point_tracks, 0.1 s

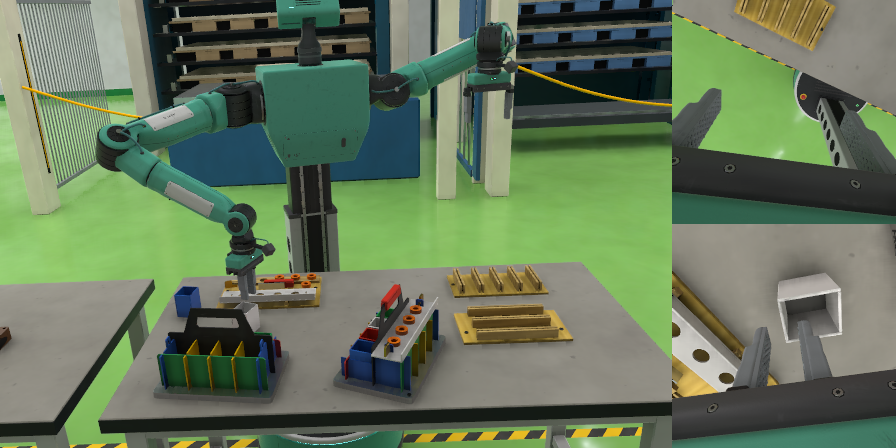R -236 184 1608, 5 94 34, -42 33 -84, 26. L 430 -305 1688, 5 94 34, -97 13 -21, 110. Base. Camera 815, -5 -94 -34
0: (242.9, 250.2, 1.567)
1: (252.0, 287.6, 1.628)
2: (242.7, 294.9, 1.589)
10: (488.3, 72.0, 1.647)
11: (465.5, 117.5, 1.675)
12: (507.5, 113.4, 1.702)
base: (0.000, 0.000, 0.000)

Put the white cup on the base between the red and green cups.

0: (244.2, 257.0, 1.573)
1: (252.9, 293.9, 1.634)
2: (243.7, 301.4, 1.595)
10: (488.3, 72.0, 1.647)
11: (465.4, 117.5, 1.675)
12: (507.5, 113.4, 1.702)
